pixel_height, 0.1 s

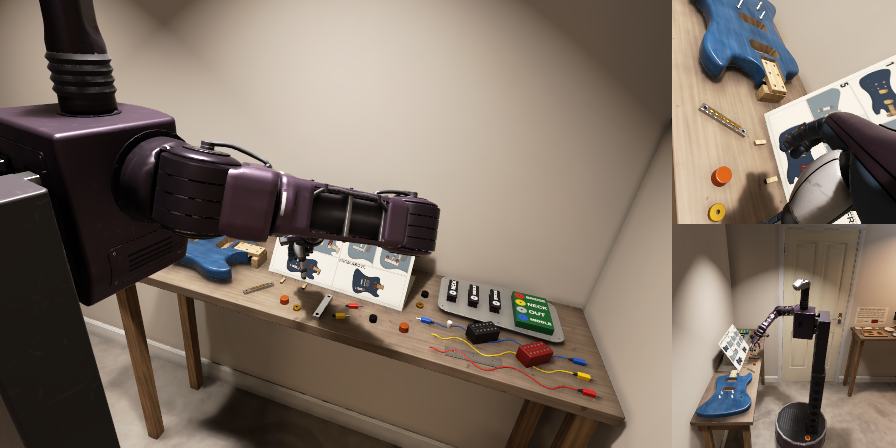R -60 520 812, 0 100 0, -39 0 92, 75, tips 13 -5 104, 20 81 106, 5 84 105, -8 33 56, -18 32 51. Base. Camera 657, 3 44 90, 100 -7 0

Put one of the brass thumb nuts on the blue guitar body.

R297267129500484500480t500512500i500489500m500488500r500500500l500500500 B500500500
